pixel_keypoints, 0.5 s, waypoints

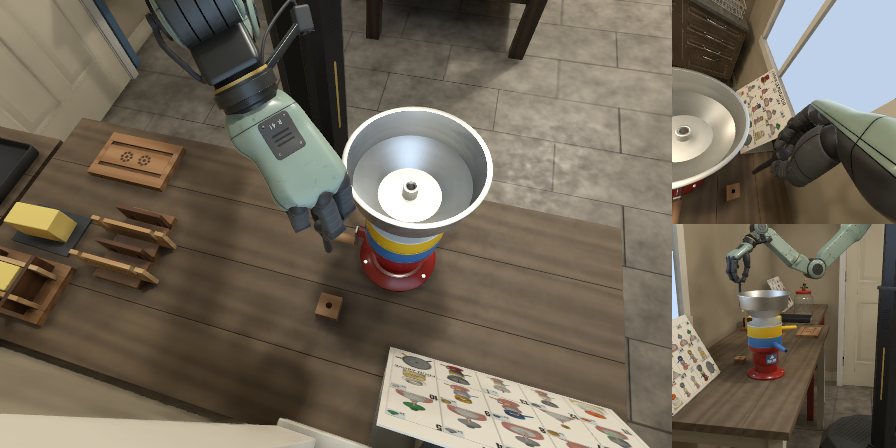R -20 -17 505, 8 49 87, 58 68 -44, 17, tips 20 35 149, 31 72 150, 9 71 150, -13 51 68. Base. Camera 847, -6 -46 -88

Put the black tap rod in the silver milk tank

R535171262529325312542342322t501515496i499493498m499492497r500499500
